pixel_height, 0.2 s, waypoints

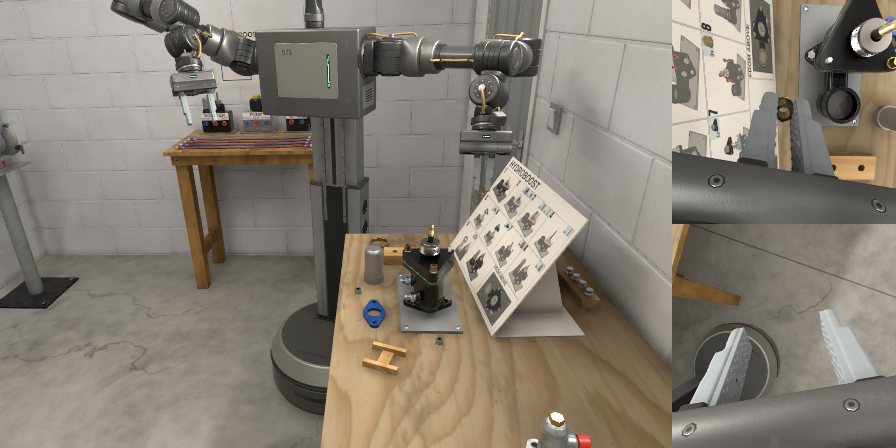R -367 245 1263, 20 90 -38, -88 0 -47, 56. L 315 364 998, -11 90 -41, -97 0 26, 12. Base. Camera 630, -1 41 91, 100 3 0

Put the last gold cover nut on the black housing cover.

R201118384500500500500 L466206226515504496488 B500500500
